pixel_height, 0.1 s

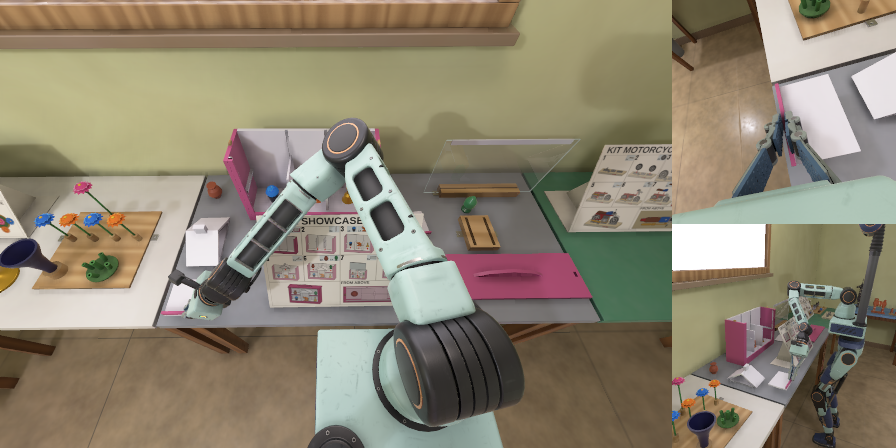R -394 730 208, -64 77 -1, -2 0 100, 6. Base. Camera 810, 0 83 56, 100 0 0

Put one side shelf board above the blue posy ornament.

R188307090501501500494 B500500500
